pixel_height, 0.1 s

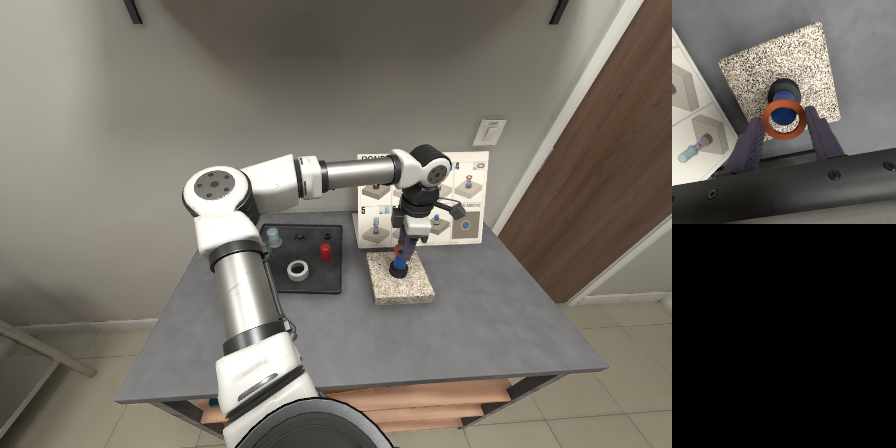R 173 420 406, 0 100 1, -5 1 -100, 45. Base. Head -12 40. Camera 557, 0 64 77, 100 0 0

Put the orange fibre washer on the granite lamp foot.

R403249130500500500491 B500500500 E501500
